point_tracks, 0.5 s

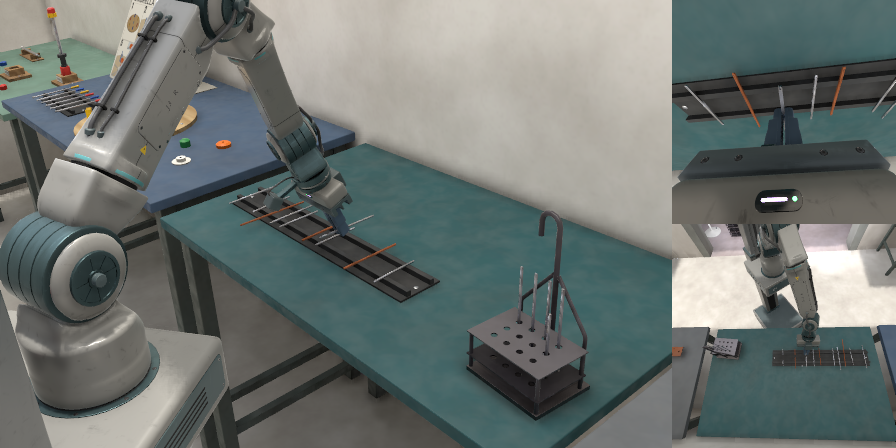R 9 6 1409, 38 68 62, -60 -33 73, 3. Base. Camera 1522, -7 -88 -46
0: (314.7, 180.7, 1.334)
1: (343.5, 228.3, 1.401)
2: (336.2, 224.3, 1.417)
base: (0.000, 0.000, 0.000)

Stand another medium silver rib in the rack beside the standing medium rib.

0: (330.5, 181.5, 1.260)
1: (357.8, 228.5, 1.335)
2: (354.3, 221.4, 1.350)
